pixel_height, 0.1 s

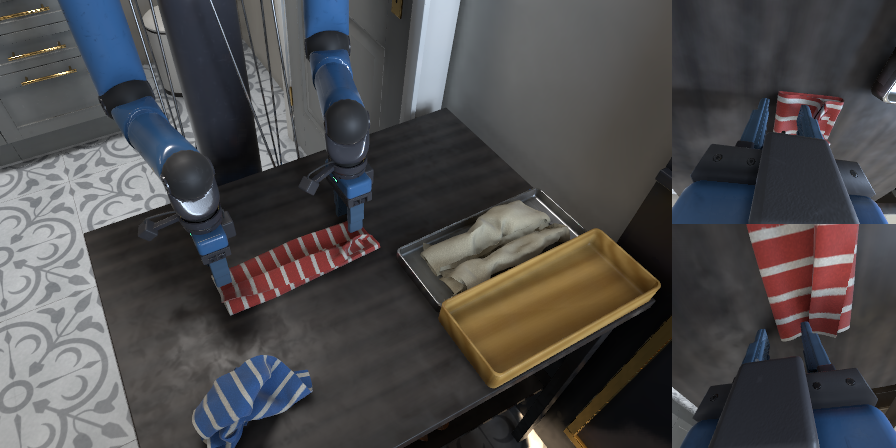R -219 765 553, 3 100 -6, 46 -7 -89, 45. L 21 765 677, 3 100 -6, 45 -7 -89, 41. Base. Camera 790, 0 76 65, 100 1 0

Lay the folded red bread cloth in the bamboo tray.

R217269021500500500499 L348218020500500500499 B500500500
